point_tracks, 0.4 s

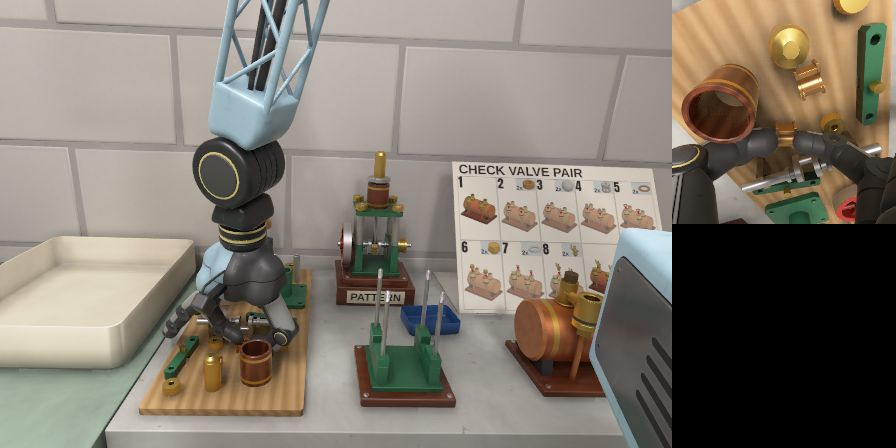R -133 179 605, -7 89 44, -92 -23 31, 13, tips 0 -18 158, 30 115 165, 0 18 160, -30 115 165. Base. Camera 376, 4 -96 -29
0: (243.6, 275.8, 0.552)
1: (255.5, 346.5, 0.600)
2: (236.7, 339.5, 0.610)
3: (0.000, -0.018, 0.158)
4: (0.030, 0.115, 0.165)
5: (0.000, 0.018, 0.160)
6: (-0.030, 0.115, 0.165)
base: (0.000, 0.000, 0.000)

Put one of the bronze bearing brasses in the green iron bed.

0: (243.7, 272.6, 0.550)
1: (251.9, 342.4, 0.600)
2: (240.4, 338.1, 0.606)
3: (0.000, -0.015, 0.156)
4: (0.030, 0.104, 0.172)
5: (0.000, 0.013, 0.158)
6: (-0.030, 0.104, 0.172)
